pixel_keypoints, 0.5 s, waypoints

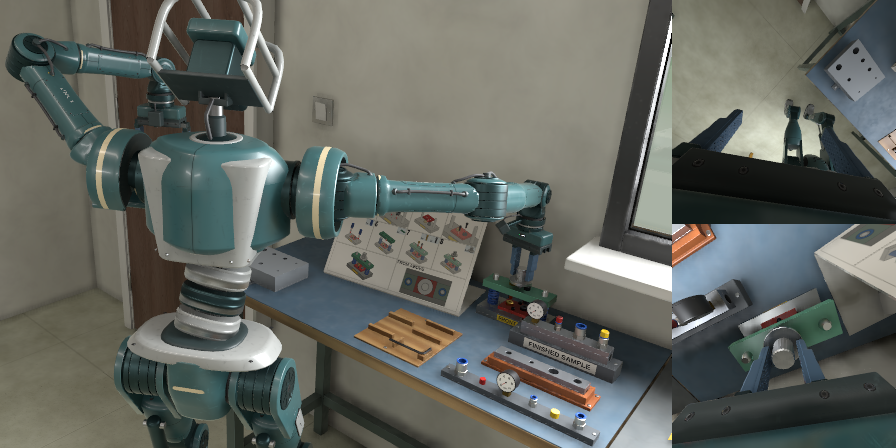R 467 123 1619, -5 94 35, -61 -30 73, 35. L -440 -182 1650, -5 93 36, 98 11 -16, 110. Base. Camera 1597, 5 -93 -36

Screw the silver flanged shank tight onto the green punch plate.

R691505500693570517674572483 L326323500
